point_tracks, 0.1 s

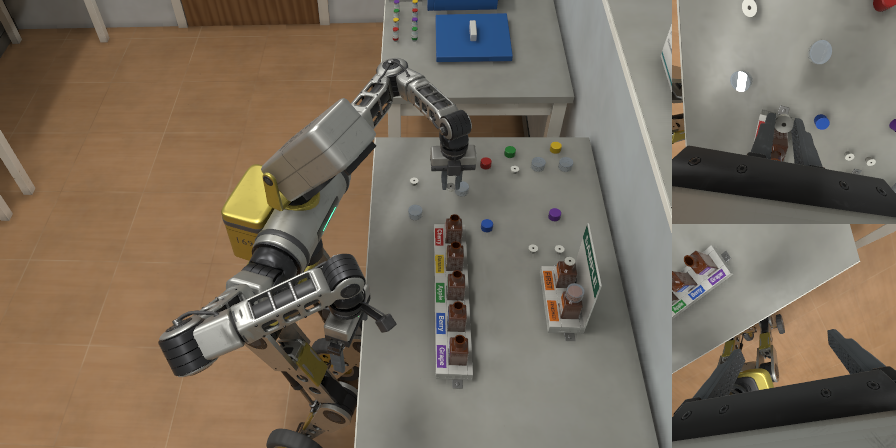R 29 222 1310, 8 64 76, -38 73 -58, 110. L 304 -105 1806, 7 64 77, 100 -2 -8, 23. Base. Camera 1469, -8 -64 -76
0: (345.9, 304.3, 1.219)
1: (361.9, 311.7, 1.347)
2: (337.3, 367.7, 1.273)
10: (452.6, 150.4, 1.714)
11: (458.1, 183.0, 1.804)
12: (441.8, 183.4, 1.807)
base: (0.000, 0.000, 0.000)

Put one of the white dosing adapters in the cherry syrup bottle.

0: (345.9, 304.4, 1.218)
1: (361.9, 311.8, 1.347)
2: (337.3, 367.8, 1.273)
10: (455.4, 162.9, 1.670)
11: (456.4, 195.9, 1.761)
12: (448.6, 196.1, 1.762)
